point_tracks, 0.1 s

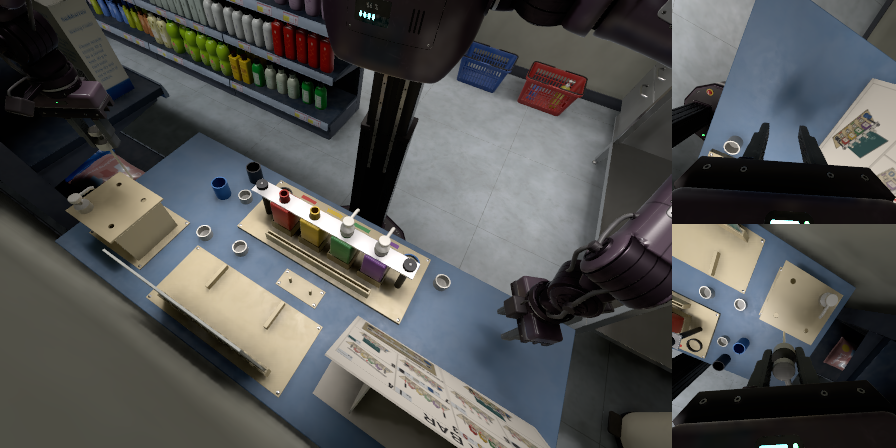R -484 -174 627, -5 54 84, -100 -1 -5, 32. L 354 207 625, -5 53 85, -14 83 -53, 41. Base. Camera 719, 4 -54 -84
0: (61.2, 86.3, 0.526)
1: (115.3, 139.6, 0.628)
2: (89.4, 139.0, 0.625)
10: (541.9, 305.0, 0.524)
11: (508.0, 337.8, 0.609)
12: (503.3, 308.0, 0.641)
base: (0.000, 0.000, 0.000)

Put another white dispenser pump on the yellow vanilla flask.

0: (78.4, 88.1, 0.521)
1: (123.1, 139.7, 0.625)
2: (112.3, 142.4, 0.620)
10: (542.1, 305.1, 0.523)
11: (508.1, 337.8, 0.608)
12: (503.4, 308.1, 0.641)
